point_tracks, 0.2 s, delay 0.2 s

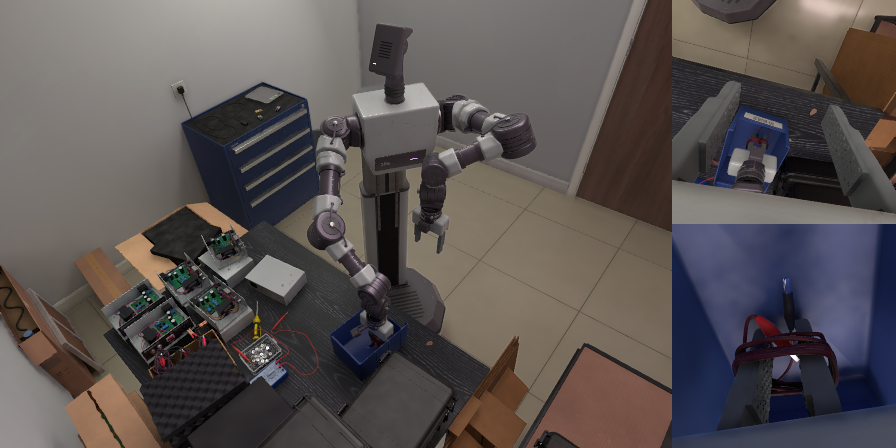R 143 410 1505, 9 72 69, -70 -45 56, 21. L 307 68 1444, 9 72 69, 73 42 -54, 75. Camera 2102, -9 -72 -68
0: (375.4, 321.6, 1.423)
1: (380.7, 344.8, 1.494)
2: (371.9, 337.7, 1.517)
10: (429.6, 217.1, 1.361)
11: (439.7, 250.0, 1.418)
12: (415.6, 237.2, 1.469)

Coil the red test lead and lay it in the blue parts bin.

0: (377.0, 320.3, 1.426)
1: (382.3, 343.6, 1.496)
2: (373.3, 336.4, 1.520)
10: (429.6, 217.1, 1.361)
11: (439.7, 250.0, 1.418)
12: (415.7, 237.2, 1.469)
